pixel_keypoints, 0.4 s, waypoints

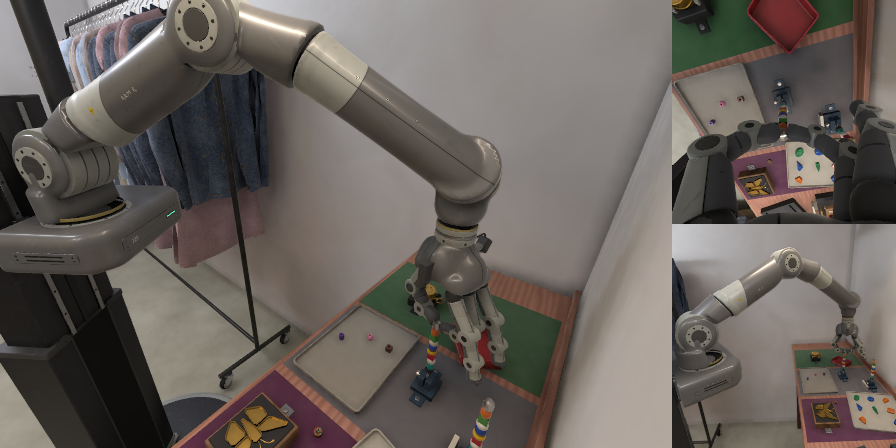R 183 181 546, 1 91 42, 53 35 -77, 6, tips 0 -16 157, 30 95 177, 0 13 160, -30 94 176. Base. Camera 1431, 0 -91 -42

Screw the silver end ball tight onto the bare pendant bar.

R609567496593644503607662489t500494500i500501500m500505501r500501499 B500500500
